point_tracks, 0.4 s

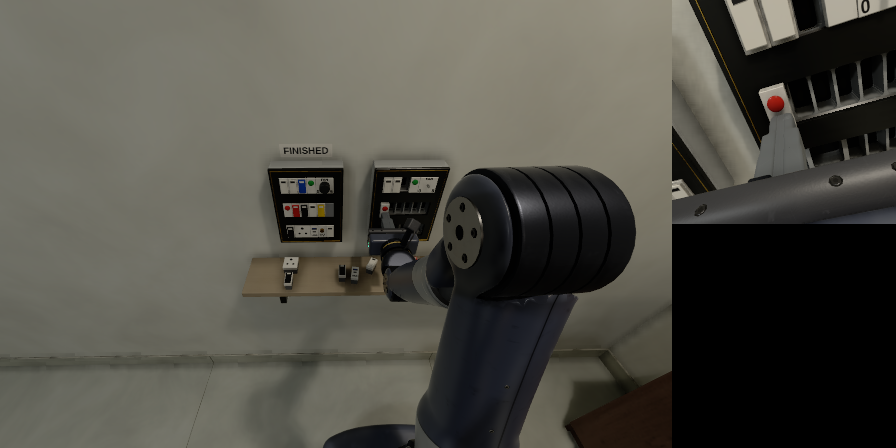R 132 -17 701, -2 -61 79, 100 -1 1, 0. Base. Camera 1459, 0 -77 -64
0: (392.9, 247.4, 0.605)
1: (380.6, 216.8, 0.701)
2: (388.1, 216.7, 0.701)
base: (0.000, 0.000, 0.000)

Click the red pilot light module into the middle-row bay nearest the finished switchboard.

0: (391.6, 242.7, 0.616)
1: (379.7, 213.1, 0.711)
2: (387.0, 213.1, 0.712)
